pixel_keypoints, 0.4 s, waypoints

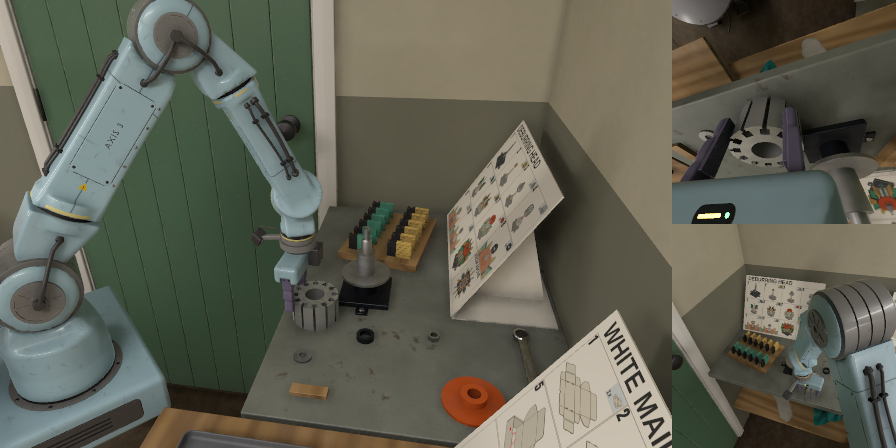R -68 118 968, 1 88 48, 26 -46 85, 58. Camera 606, -1 -88 -47

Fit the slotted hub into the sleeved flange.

R461485484458583488470554481
